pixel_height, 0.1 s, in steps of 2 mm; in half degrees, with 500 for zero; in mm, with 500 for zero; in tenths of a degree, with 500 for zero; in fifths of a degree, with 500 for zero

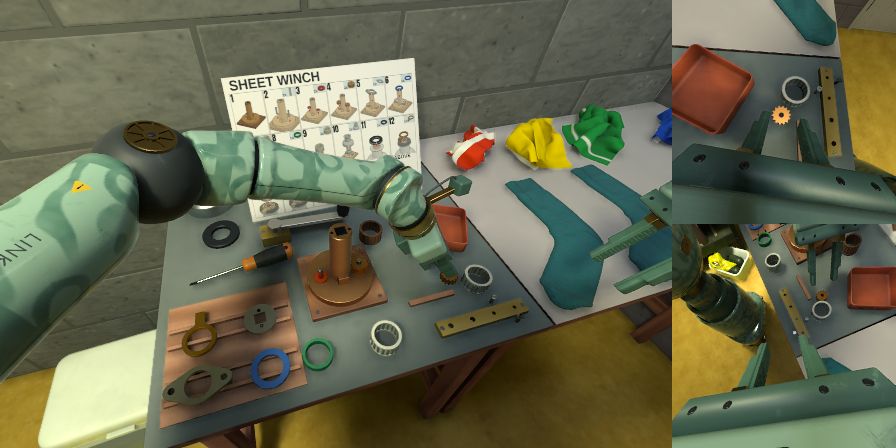R 367 342 251, -58 81 -4, -7 0 100, 41. L 196 454 353, 58 82 4, 7 -1 -100, 39. Base. Head 6 46. Camera 1296, 0 72 70, 100 0 0

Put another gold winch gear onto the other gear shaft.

R614268477500500500500 L445261417501500500500 B500500500 E501500
